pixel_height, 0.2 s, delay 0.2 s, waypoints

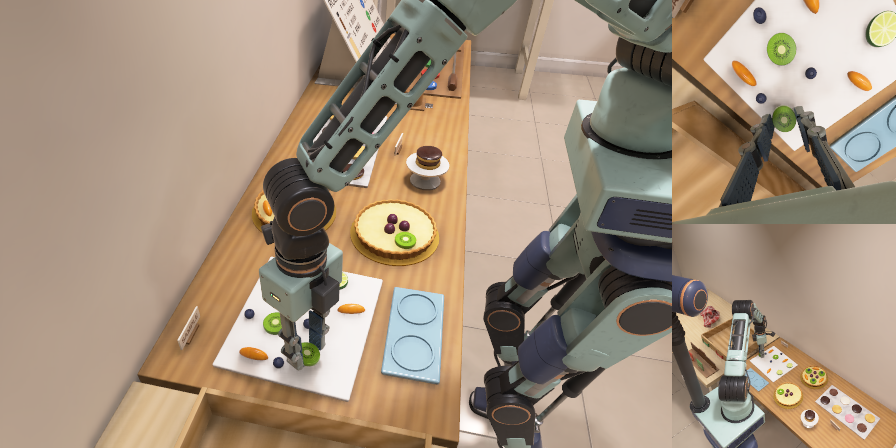R -40 619 439, 0 100 0, 66 0 75, 35. Base. Camera 678, 0 65 76, 100 -1 0

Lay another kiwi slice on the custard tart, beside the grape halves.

R333277086500484499498 B500500500
